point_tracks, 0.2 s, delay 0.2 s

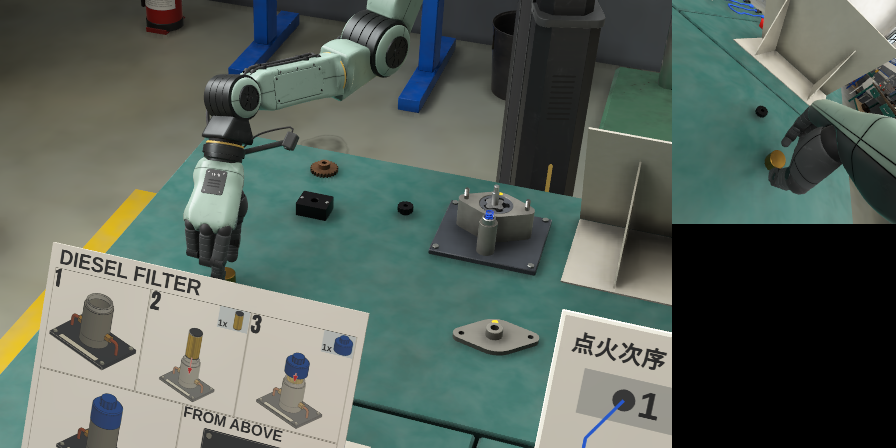R -174 63 1764, -2 82 57, -23 55 -80, 26, tips 19 25 148, 20 88 150, 8 52 89, -13 48 79. Base. Camera 1099, 2 -82 -57
0: (221.5, 199.2, 1.696)
1: (229.0, 254.7, 1.783)
2: (219.9, 271.4, 1.746)
3: (0.019, 0.025, 0.148)
4: (0.020, 0.088, 0.150)
5: (0.008, 0.052, 0.089)
6: (-0.013, 0.048, 0.079)
base: (0.000, 0.000, 0.000)

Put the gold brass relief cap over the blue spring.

0: (222.4, 208.8, 1.705)
1: (229.3, 263.2, 1.792)
2: (220.4, 280.1, 1.755)
3: (0.019, 0.026, 0.148)
6: (-0.013, 0.048, 0.080)
